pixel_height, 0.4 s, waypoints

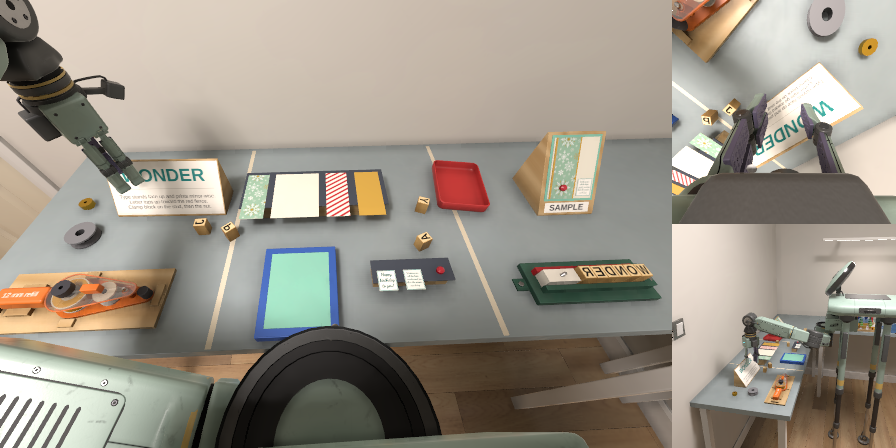R -400 328 375, -1 100 1, -80 -1 61, 44. Base. Head -3 52. Camera 461, 0 79 62, 100 0 0

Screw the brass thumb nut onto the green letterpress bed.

R058168116500484501500 B500500500 E499499
